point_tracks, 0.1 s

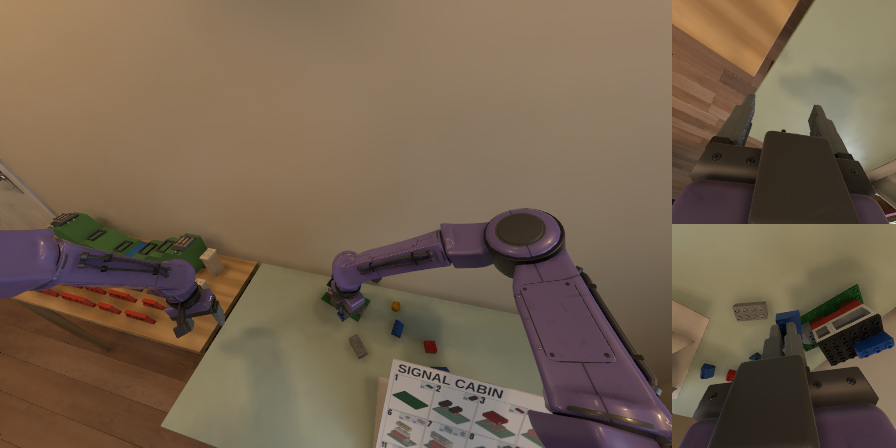R 32 267 683, 0 76 66, -55 -55 63, 9. L -370 279 637, 0 76 65, 98 -13 15, 73. Base. Camera 768, 0 -76 -65
0: (346.5, 288.5, 0.604)
1: (348.1, 314.5, 0.674)
2: (342.7, 307.0, 0.692)
10: (186.9, 298.4, 0.559)
11: (222.4, 317.8, 0.645)
12: (187.3, 324.4, 0.630)
base: (0.000, 0.000, 0.000)

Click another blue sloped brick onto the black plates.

0: (347.9, 273.6, 0.611)
1: (347.5, 300.3, 0.682)
2: (345.9, 294.4, 0.697)
10: (186.9, 298.3, 0.559)
11: (222.4, 317.8, 0.645)
12: (187.3, 324.3, 0.630)
